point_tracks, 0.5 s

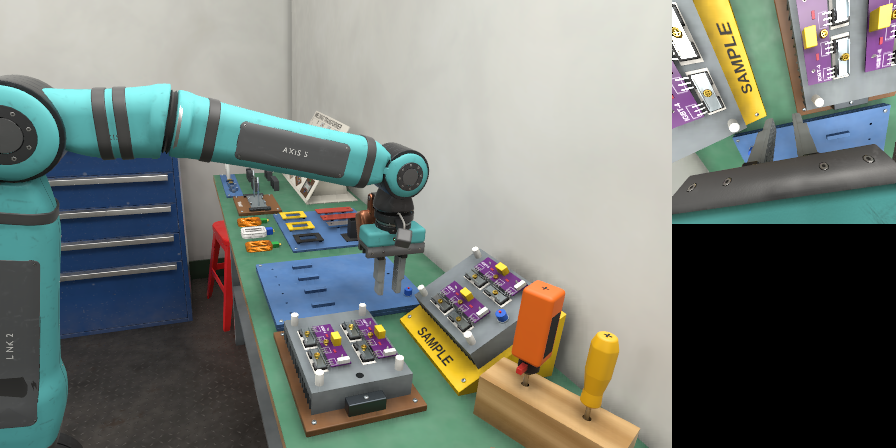R 97 117 867, -4 94 35, -95 7 -30, 24. Base. Camera 497, 3 -93 -36
0: (391.9, 225.8, 0.825)
1: (397.6, 284.1, 0.873)
2: (375.8, 286.8, 0.860)
base: (0.000, 0.000, 0.000)

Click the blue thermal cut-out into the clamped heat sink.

0: (414.0, 223.2, 0.942)
1: (418.0, 274.5, 0.992)
2: (399.2, 276.8, 0.978)
